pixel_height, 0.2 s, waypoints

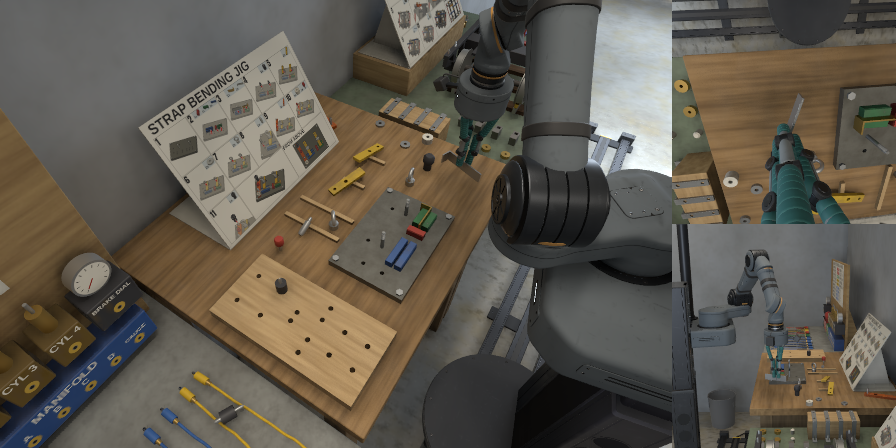R 276 653 720, 0 100 0, 9 0 -100, 8. Base. Camera 741, -1 77 63, 100 2 0

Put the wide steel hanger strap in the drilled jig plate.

R452169096500455500493 B500500500
